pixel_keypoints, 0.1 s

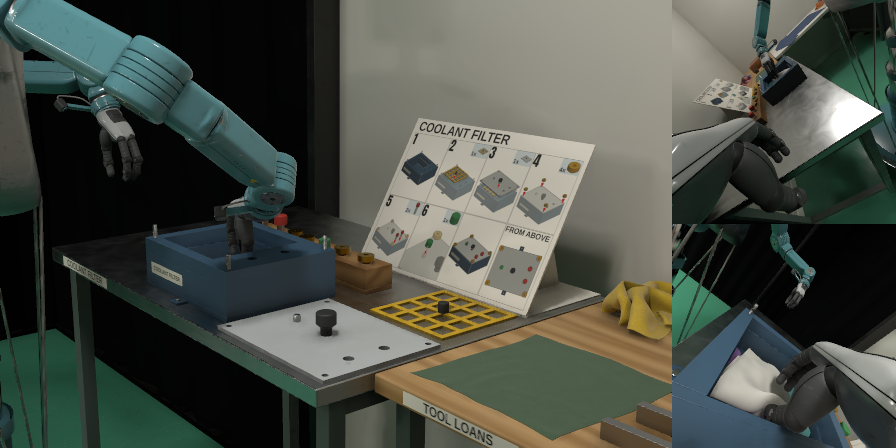R -163 53 1639, -9 87 48, -34 -48 81, 32, tips 16 23 124, 21 70 125, 4 70 125. L -471 -112 2070, 0 97 24, -74 -16 66, 50, tips 15 -14 124, 22 -79 125, 4 -79 125. Base. Camera 511, 0 -97 -24

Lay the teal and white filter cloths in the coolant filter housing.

R411448493413556490403526497t498487500i500501500m500501500 L281340499274419501295425498t500500500i500500500m500499500 B500500500
